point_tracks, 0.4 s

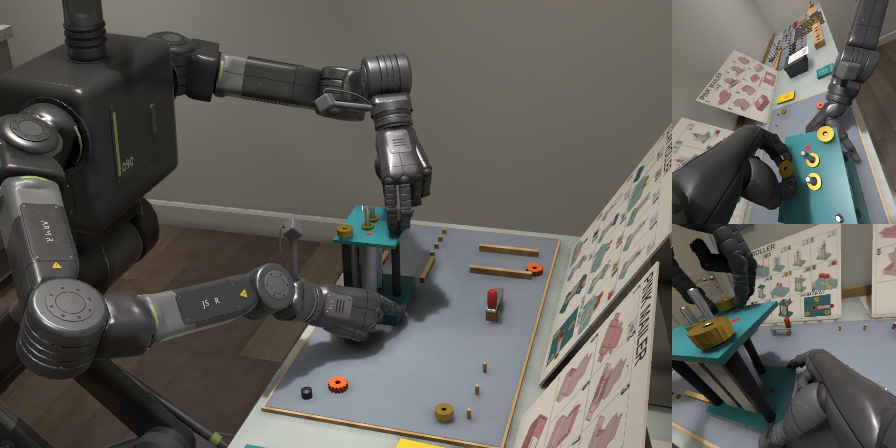R 51 138 1493, 28 24 93, 95 9 -30, 67, tips 15 -8 124, 16 102 125, 6 45 63, -10 43 56, -22 42 51. L 91 -10 1465, 6 89 45, -16 -44 88, 22, tips 16 -29 124, 24 -66 125, 6 -66 125, -10 -40 60, -22 -40 55. Base. Camera 821, -6 -89 -45
0: (347.3, 297.2, 1.382)
1: (341.3, 306.3, 1.506)
2: (393.5, 312.7, 1.480)
3: (0.015, -0.008, 0.124)
4: (0.016, 0.102, 0.125)
5: (0.006, 0.045, 0.063)
6: (-0.010, 0.043, 0.056)
7: (-0.022, 0.042, 0.051)
10: (391.2, 145.3, 1.410)
11: (390.7, 210.7, 1.484)
12: (396.5, 222.6, 1.446)
13: (0.016, -0.029, 0.124)
14: (0.024, -0.066, 0.125)
15: (0.006, -0.066, 0.125)
16: (-0.010, -0.040, 0.060)
17: (-0.022, -0.040, 0.055)
base: (0.000, 0.000, 0.000)

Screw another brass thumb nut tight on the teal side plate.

0: (347.5, 297.8, 1.382)
1: (346.0, 307.4, 1.504)
2: (389.1, 312.7, 1.482)
3: (0.015, 0.017, 0.127)
4: (0.016, 0.077, 0.128)
5: (0.006, 0.044, 0.063)
7: (-0.021, 0.041, 0.051)
10: (390.8, 145.1, 1.410)
11: (382.2, 214.8, 1.472)
12: (403.8, 218.4, 1.457)
13: (0.015, -0.032, 0.124)
14: (0.024, -0.065, 0.125)
15: (0.006, -0.061, 0.125)
16: (-0.010, -0.040, 0.066)
17: (-0.021, -0.039, 0.060)
